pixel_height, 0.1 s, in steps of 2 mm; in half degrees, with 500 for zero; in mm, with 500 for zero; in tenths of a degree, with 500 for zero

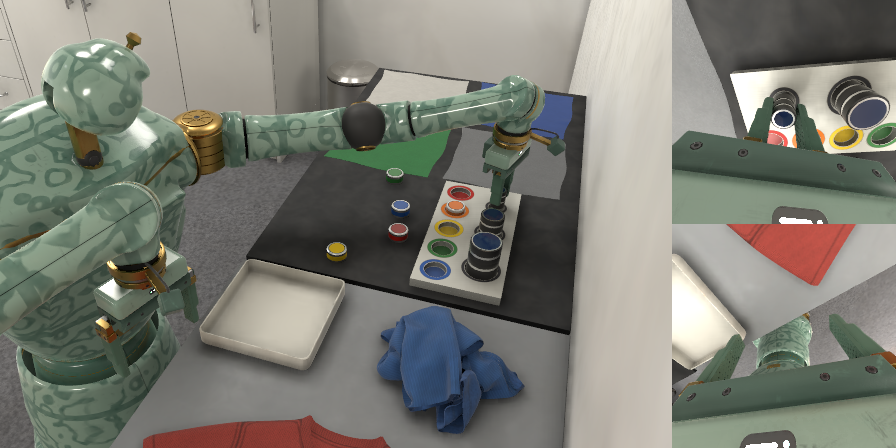R -245 640 577, 0 100 0, -60 0 -80, 110. L 327 721 1034, 0 100 0, -60 0 -80, 28. Base. Camera 1553, 0 61 79, 100 0 0

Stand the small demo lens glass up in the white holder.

R157338457 L498195413500500500497 B500500500
